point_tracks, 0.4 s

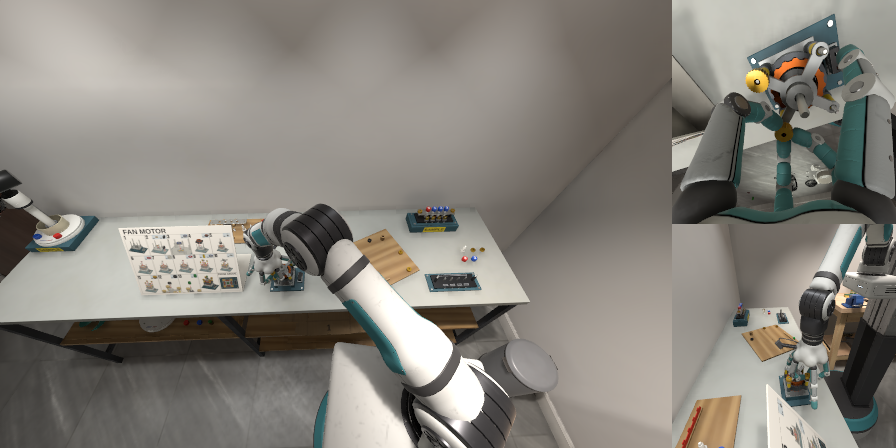R -250 202 946, 0 65 76, 27 73 -62, 16, tips 0 -16 132, 89 -29 145, 9 13 132, -9 13 132, -94 -31 144. Base. Camera 1808, 0 -65 -76
0: (265.8, 257.5, 0.854)
1: (271.9, 269.8, 0.957)
2: (272.8, 277.6, 0.934)
3: (0.000, -0.016, 0.132)
4: (0.089, -0.029, 0.145)
5: (0.009, 0.013, 0.132)
6: (-0.009, 0.013, 0.132)
7: (-0.094, -0.031, 0.144)
base: (0.000, 0.000, 0.000)

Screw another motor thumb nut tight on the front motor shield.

0: (265.9, 258.2, 0.858)
1: (272.2, 272.0, 0.956)
2: (272.7, 276.6, 0.942)
3: (0.000, -0.013, 0.130)
5: (0.008, 0.010, 0.130)
6: (-0.008, 0.010, 0.131)
7: (-0.097, -0.032, 0.142)
